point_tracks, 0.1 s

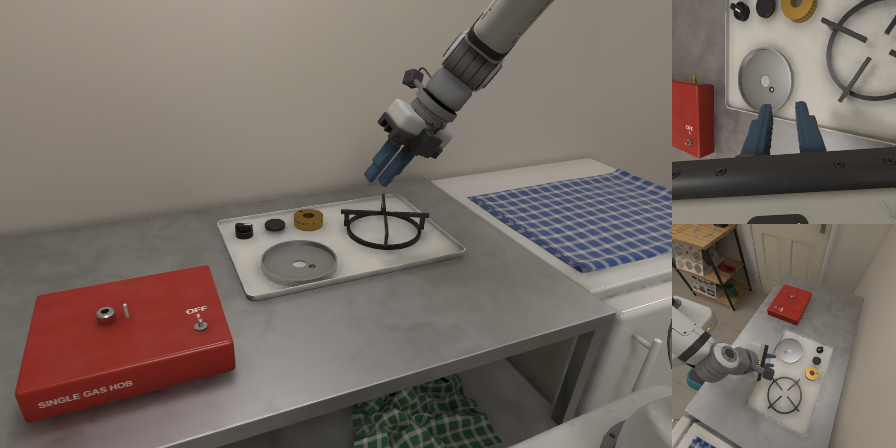R 71 -80 796, -56 70 45, 74 18 65, 22. Camera 464, 3 -88 -47
0: (425.2, 116.6, 0.742)
1: (369.2, 171.3, 0.782)
2: (386.6, 177.6, 0.809)

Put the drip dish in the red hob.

0: (396.2, 122.9, 0.749)
1: (347.0, 180.1, 0.794)
2: (363.0, 180.4, 0.826)
